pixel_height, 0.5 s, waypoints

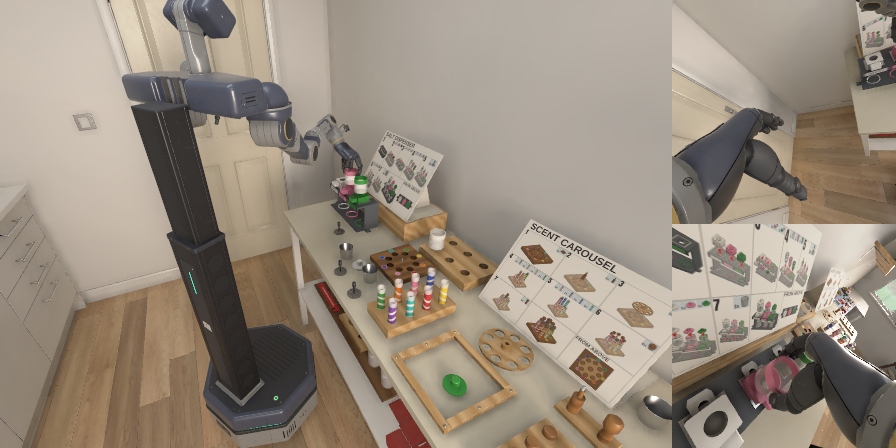R 49 576 1426, 1 100 -1, 78 -2 -63, 55, tips 13 11 124, 24 81 126, 6 82 126, -10 43 56, -22 42 51. L -494 339 1512, 0 100 0, -60 0 -80, 96, tips 15 12 123, 21 -106 124, 4 -106 125, -13 -107 122, -28 -104 102. Base. Camera 803, -2 51 86, 100 4 0

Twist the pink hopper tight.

R350171226499405502508t502497500i500505500m500504500r500498506l501498505 L227118465 B500500500
